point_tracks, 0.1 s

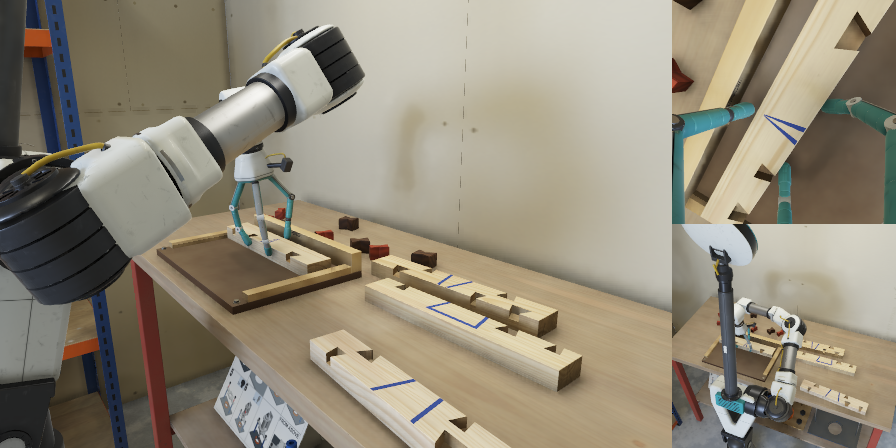R -146 38 1108, 15 93 35, -80 32 -51, 87, tips 0 -44 199, 45 27 199, -45 27 199. Base. Camera 1215, -2 -97 -26
0: (257.1, 188.1, 1.067)
1: (288.9, 232.1, 1.136)
2: (246.8, 248.7, 1.081)
3: (0.000, -0.044, 0.199)
4: (0.045, 0.027, 0.199)
5: (-0.045, 0.027, 0.199)
base: (0.000, 0.000, 0.000)

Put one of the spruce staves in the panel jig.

0: (247.9, 188.7, 1.056)
1: (288.1, 224.5, 1.131)
2: (249.3, 249.2, 1.085)
4: (0.045, 0.026, 0.199)
5: (-0.045, 0.026, 0.199)
